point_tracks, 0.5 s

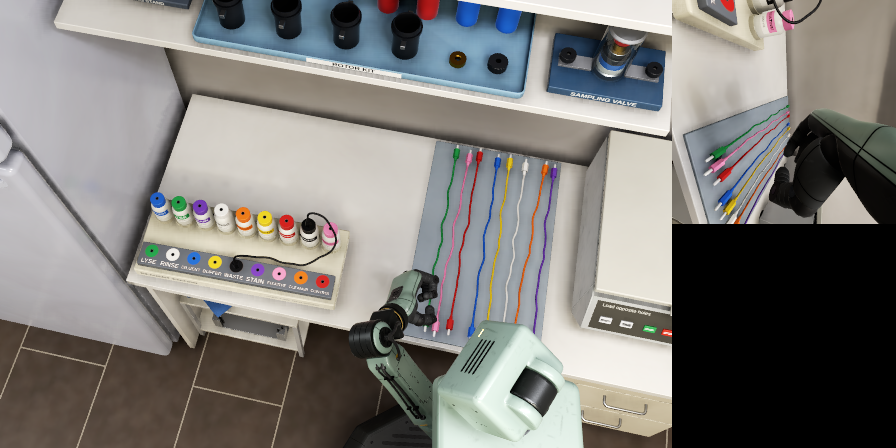R 216 172 1705, 75 22 63, -9 -90 42, 10, tips 23 36 129, 23 77 130, 8 53 89, -14 48 80. Base. Camera 2530, -2 -41 -91
0: (394.6, 291.3, 1.630)
1: (433.2, 306.6, 1.699)
2: (431.3, 293.9, 1.712)
3: (0.023, 0.036, 0.129)
4: (0.023, 0.077, 0.130)
5: (0.008, 0.053, 0.089)
6: (-0.014, 0.048, 0.080)
base: (0.000, 0.000, 0.000)

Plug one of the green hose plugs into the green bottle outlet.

0: (436.2, 257.4, 1.639)
1: (463.8, 285.2, 1.711)
2: (466.1, 272.7, 1.723)
6: (-0.014, 0.049, 0.079)
